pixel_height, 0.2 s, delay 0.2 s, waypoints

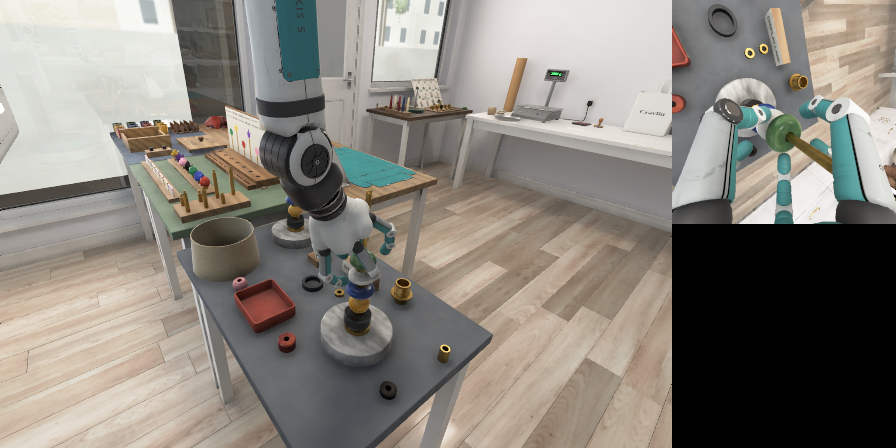R 57 321 471, 40 84 36, 83 -17 -53, 61, tips 0 -38 146, 41 -14 147, 25 34 147, -21 29 146, -48 -16 146. Base. Camera 528, 2 48 88, 100 -4 0

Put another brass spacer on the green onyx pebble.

R353253224500500500501t500499500i496501500m498497500r499501500l504501500 B500500500
